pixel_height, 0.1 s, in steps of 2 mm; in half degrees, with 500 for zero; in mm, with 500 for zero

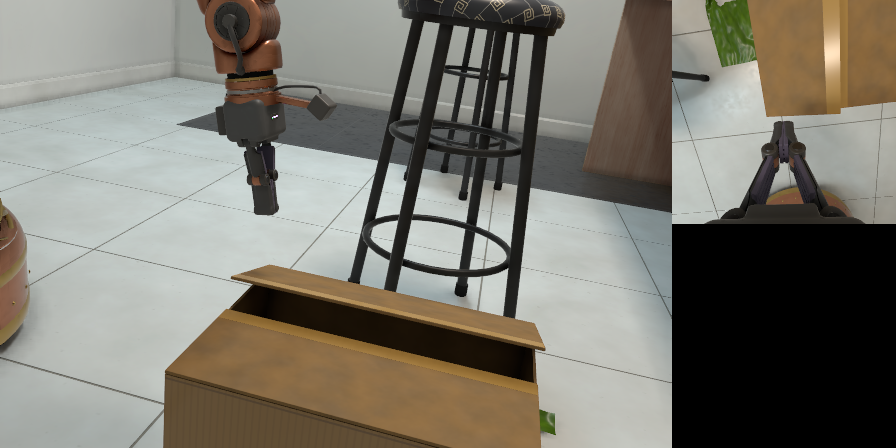R -61 264 770, 19 98 -7, -35 1 -94, 0. Camera 637, 4 34 94, 99 -11 0

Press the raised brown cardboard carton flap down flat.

R282228178497499496501
